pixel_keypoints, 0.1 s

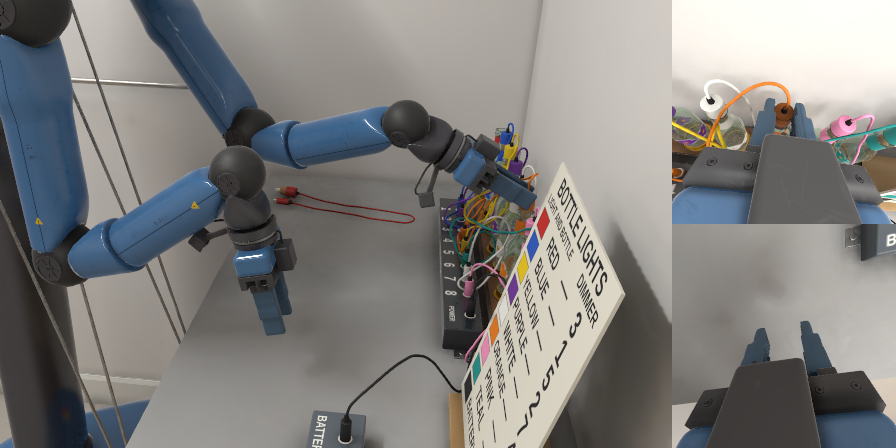R -84 134 1069, 21 90 39, -12 42 -90, 41. L 302 -46 1184, 86 49 12, -12 42 -90, 23. Base. Camera 675, 3 -90 -43

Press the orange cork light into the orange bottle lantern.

R422528500446621500438654500 L623411506685474517684466499 B500500500
